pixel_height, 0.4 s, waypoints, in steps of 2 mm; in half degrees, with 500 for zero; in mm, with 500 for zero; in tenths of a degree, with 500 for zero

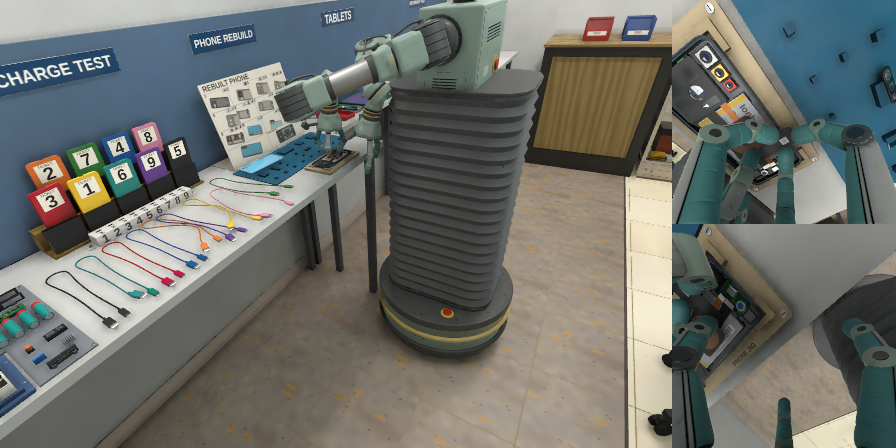R 49 506 1202, -25 97 6, 92 26 -30, 142, tips 0 -85 144, 68 39 146, -67 39 146. L -62 493 1253, -7 100 5, -82 -8 57, 17, tips 0 18 132, 14 -7 132, -15 -6 131. Base. Camera 1310, -4 54 84, 100 8 0

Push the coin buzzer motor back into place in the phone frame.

R362163392498498487488t500537507i500500500m500500500 L329151409501501500486t500497499i497501497m504501498 B499500500
